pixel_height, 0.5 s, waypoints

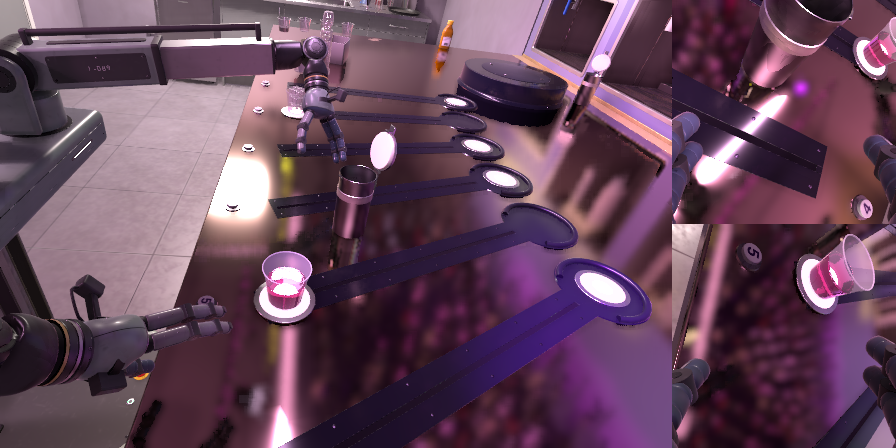R -148 460 335, 44 67 60, 75 -64 16, 112, tips 0 -63 147, 12 66 148, -12 66 148. L 19 425 878, 17 73 -66, -70 -39 -61, 118, tips 0 67 147, 12 -68 148, -12 -68 148. Camera 555, 7 58 81, 99 -13 0

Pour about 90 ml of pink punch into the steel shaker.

R221314081564541523499t500501500i500499500m500499500 L327166107468509452497t500497500i500502499m500502499
